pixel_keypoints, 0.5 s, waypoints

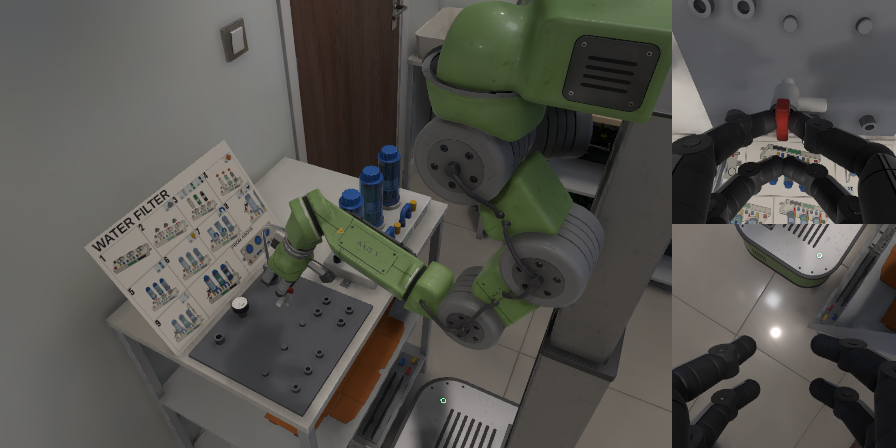R 416 -60 1421, 8 89 44, -100 9 -2, 38, tips 18 -27 147, 18 27 146, -18 27 147, -18 -27 147. L -118 122 1068, -31 54 78, -50 60 -62, 4, tips 18 9 146, 18 -12 147, -18 -6 145, -18 5 145. Base. Camera 912, -5 -75 -66

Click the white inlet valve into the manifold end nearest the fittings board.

R649406500659465500635468500i500500500m500500500r500500500 L524499538505546540509537535t500486493i500521490m500517491r500483491 B500500500
